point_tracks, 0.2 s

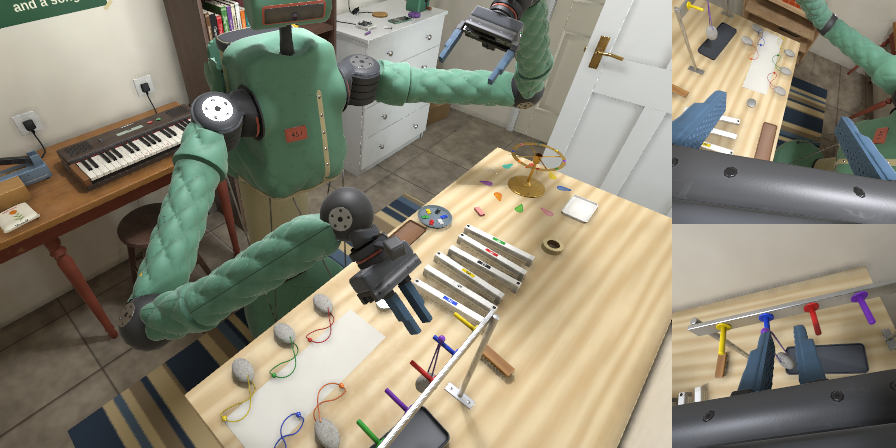R 133 157 658, 56 83 2, -70 48 -53, 21. L 285 -341 876, -57 82 2, -76 -54 37, 110. Camera 1718, 0 -74 -68
0: (376.2, 258.6, 0.655)
1: (424.5, 312.5, 0.668)
2: (409.6, 327.8, 0.647)
10: (498.7, 19.3, 0.873)
11: (440.9, 54.0, 0.900)
12: (493.8, 77.5, 0.852)

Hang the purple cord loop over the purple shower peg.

0: (386.5, 258.1, 0.667)
1: (435.4, 309.5, 0.682)
2: (417.8, 327.8, 0.656)
10: (498.8, 19.3, 0.873)
11: (440.9, 54.0, 0.900)
12: (493.7, 77.5, 0.851)
